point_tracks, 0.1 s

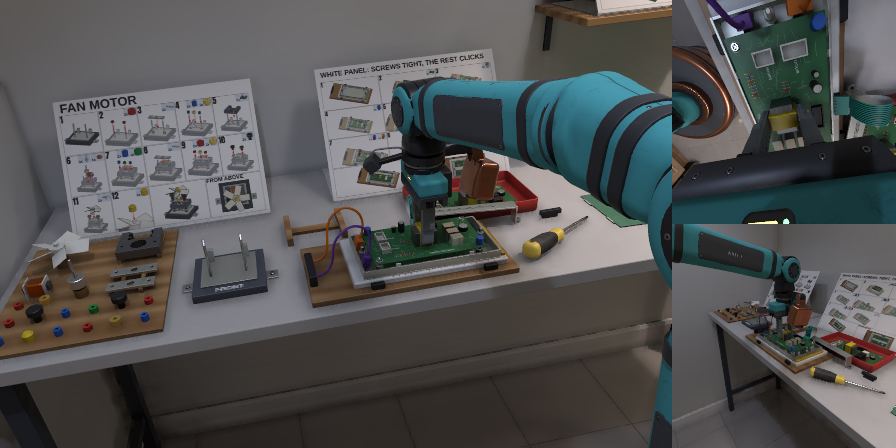R 153 11 951, 8 86 50, -17 -48 86, 36. Camera 566, -8 -86 -50
0: (422.3, 166.9, 0.891)
1: (427.3, 237.4, 0.927)
2: (417.4, 221.8, 0.975)

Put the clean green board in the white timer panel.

0: (422.4, 168.6, 0.892)
1: (426.4, 237.4, 0.933)
2: (418.3, 224.6, 0.972)
